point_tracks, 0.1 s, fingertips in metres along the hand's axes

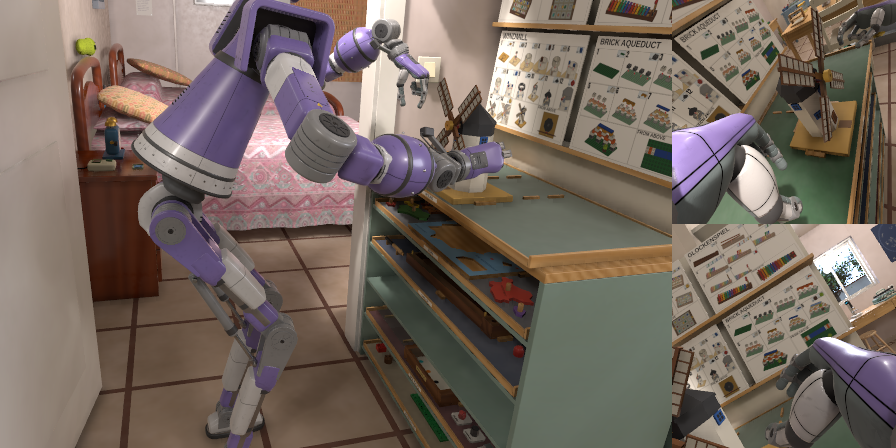R 337 -155 1245, 25 -6 97, 94 -20 -26, 40, tips 15 19 124, 24 74 125, 6 74 125, -10 41 66. L 222 -356 1600, -5 94 34, -88 -20 43, 22, tips 15 -21 124, 15 -73 126, 7 -44 74, -10 -40 66. Base. Camera 1235, 5 -94 -35
0: (482.8, 151.8, 1.129)
1: (469.2, 158.1, 1.253)
2: (495.8, 152.0, 1.237)
3 thumb: (0.015, 0.019, 0.124)
4 index: (0.024, 0.074, 0.125)
5 middle: (0.006, 0.074, 0.125)
6 ring: (-0.010, 0.041, 0.066)
10: (414.6, 59.2, 1.558)
11: (403.9, 101.0, 1.609)
12: (417.3, 102.6, 1.591)
13 thumb: (0.015, -0.021, 0.124)
14 index: (0.015, -0.073, 0.126)
15 middle: (0.007, -0.044, 0.074)
16 ring: (-0.010, -0.040, 0.066)
base: (0.000, 0.000, 0.000)

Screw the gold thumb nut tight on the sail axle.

0: (487.5, 144.0, 1.118)
1: (473.2, 159.3, 1.241)
2: (499.5, 151.6, 1.228)
10: (414.7, 59.2, 1.558)
11: (404.0, 101.0, 1.608)
12: (417.3, 102.6, 1.590)
13 thumb: (0.015, -0.022, 0.124)
15 middle: (0.007, -0.044, 0.073)
16 ring: (-0.010, -0.040, 0.065)
